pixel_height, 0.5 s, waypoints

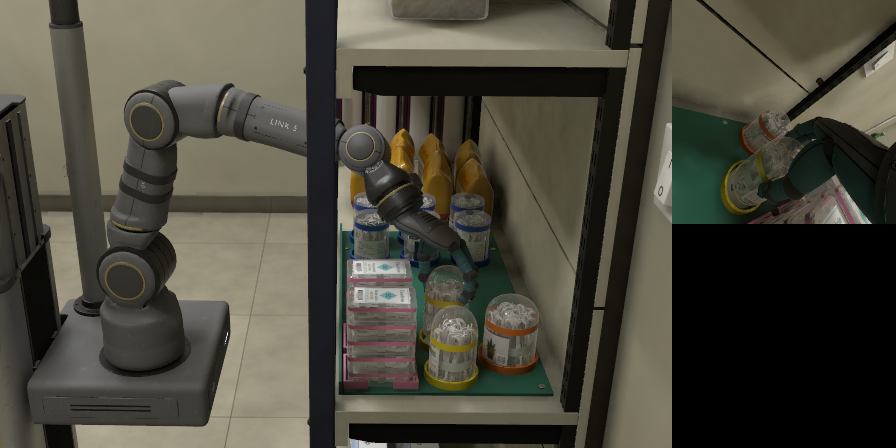R 151 550 1040, 15 98 -14, 68 -20 -70, 54, tips 12 7 105, 18 73 105, 3 74 105. Base. Camera 631, 0 40 92, 100 0 0

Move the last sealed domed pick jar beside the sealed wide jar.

R446298066501499500486t502514499i500491500m500495499 B500500500
